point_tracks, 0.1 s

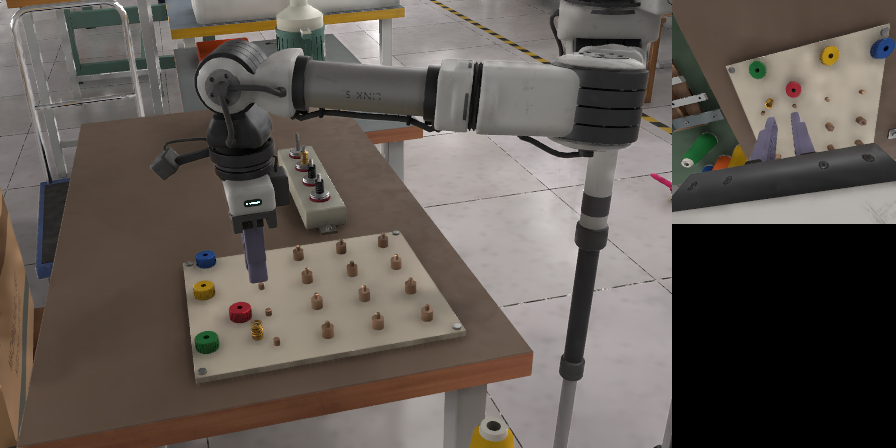R -93 48 885, 5 88 46, -23 -44 87, 21. Base. Camera 527, -4 -89 -46
0: (243.6, 169.2, 0.829)
1: (257.4, 273.0, 0.867)
2: (252.6, 255.8, 0.902)
base: (0.000, 0.000, 0.000)

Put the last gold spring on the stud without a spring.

0: (240.9, 193.1, 0.818)
1: (254.7, 297.5, 0.855)
2: (249.9, 279.2, 0.891)
